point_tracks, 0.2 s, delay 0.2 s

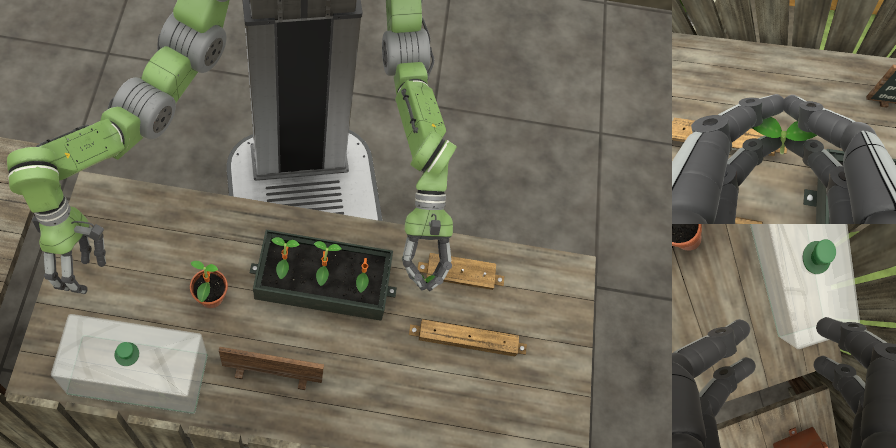R -476 91 1672, 14 72 68, -33 69 -65, 53, tips 18 -35 147, 18 34 147, -18 34 147, -18 -34 147. L 177 115 1765, -5 99 16, -100 -4 -3, 0, tips 18 6 146, 18 -7 146, -18 -9 147, -18 8 147. Base. Camera 1817, 4 -44 -90
0: (59.7, 226.0, 1.590)
1: (91.9, 257.7, 1.696)
2: (72.2, 285.6, 1.649)
3: (0.018, -0.035, 0.147)
4: (0.018, 0.034, 0.147)
5: (-0.018, 0.034, 0.147)
6: (-0.018, -0.034, 0.147)
10: (428.1, 221.1, 1.746)
11: (419.2, 280.4, 1.765)
12: (429.3, 280.9, 1.765)
13: (0.018, 0.006, 0.146)
14: (0.018, -0.007, 0.146)
15: (-0.018, -0.009, 0.147)
16: (-0.018, 0.008, 0.147)
base: (0.000, 0.000, 0.000)

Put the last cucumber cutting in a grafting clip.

0: (59.7, 225.8, 1.591)
1: (92.0, 257.5, 1.696)
2: (72.2, 285.5, 1.649)
4: (0.018, 0.035, 0.147)
5: (-0.018, 0.035, 0.147)
6: (-0.018, -0.035, 0.147)
10: (386.3, 205.5, 1.761)
11: (372.7, 263.5, 1.780)
12: (382.6, 264.9, 1.780)
13: (0.018, 0.003, 0.145)
14: (0.018, -0.002, 0.144)
15: (-0.018, 0.000, 0.144)
16: (-0.018, 0.000, 0.145)
